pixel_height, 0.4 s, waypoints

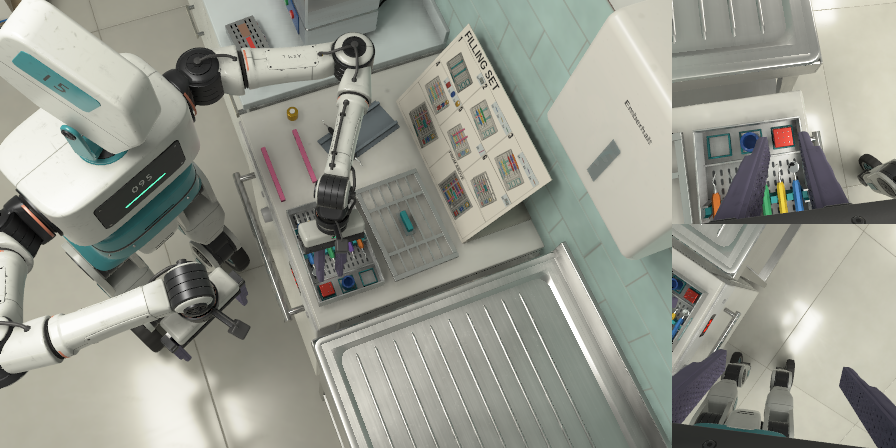R -182 1232 268, 0 100 0, -68 0 -73, 128. L 33 1456 439, 0 94 -33, -94 -12 -33, 33. Base. Camera 1576, 3 93 35, 100 -3 0

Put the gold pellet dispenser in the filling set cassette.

R212325345 L329271121500500500500 B500500506
